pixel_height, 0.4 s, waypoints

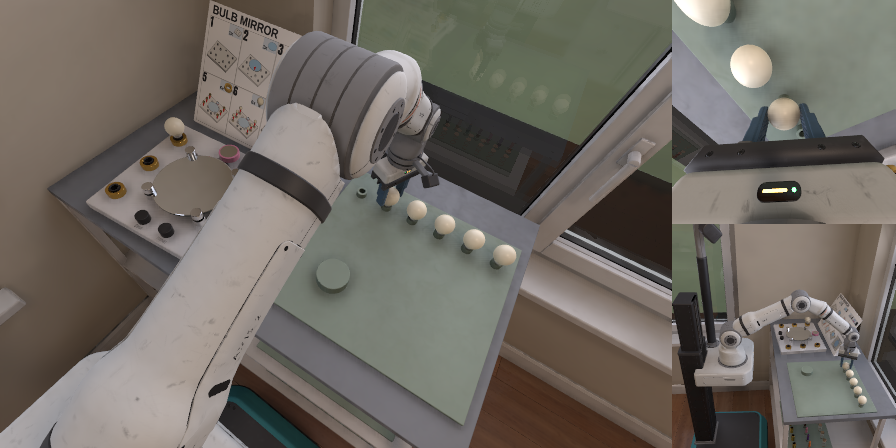R 180 616 508, 0 100 1, -84 1 -54, 44. Base. Camera 671, 7 82 56, 100 -8 0

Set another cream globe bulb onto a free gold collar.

R387177113500477500490 B500500500
